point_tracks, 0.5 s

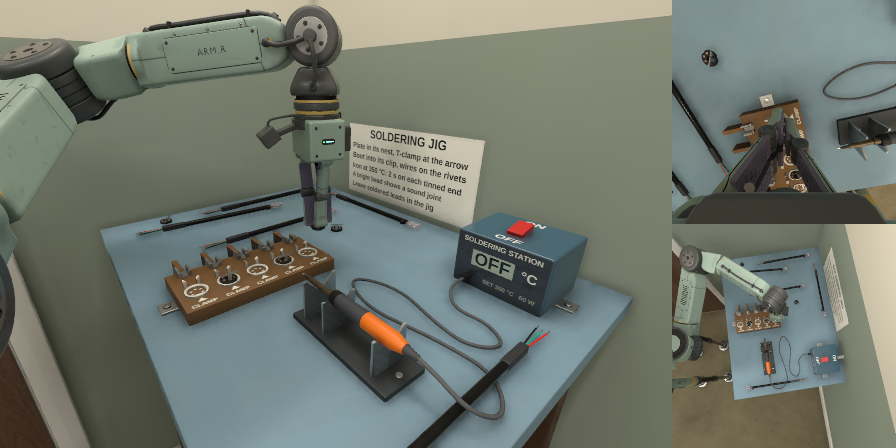R -26 -14 545, 0 92 39, 40 35 -85, 0. Base. Camera 283, 0 -92 -38
0: (316.3, 136.6, 0.498)
1: (315.9, 212.2, 0.553)
2: (320.5, 216.5, 0.536)
base: (0.000, 0.000, 0.000)

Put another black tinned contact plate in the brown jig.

0: (306.9, 157.8, 0.504)
1: (305.9, 230.9, 0.558)
2: (312.9, 235.0, 0.543)
